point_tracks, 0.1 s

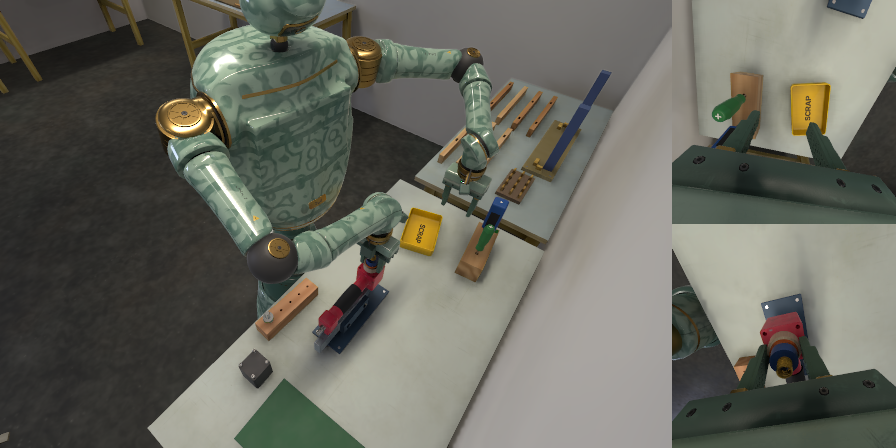R 98 107 973, -3 65 76, 79 48 -38, 42. L 348 -51 1024, -1 67 74, -79 -46 40, 66. Base. Camera 968, 2 -66 -75
0: (376.2, 234.4, 0.882)
1: (361.6, 256.1, 0.985)
2: (380.4, 268.1, 0.961)
10: (468.2, 172.8, 0.935)
11: (442.4, 198.9, 1.041)
12: (470.1, 211.9, 1.006)
base: (0.000, 0.000, 0.000)

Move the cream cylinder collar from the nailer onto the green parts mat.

0: (376.6, 230.9, 0.872)
1: (362.5, 253.7, 0.974)
2: (380.0, 264.8, 0.952)
10: (468.0, 172.8, 0.935)
11: (442.3, 198.9, 1.041)
12: (470.0, 211.9, 1.006)
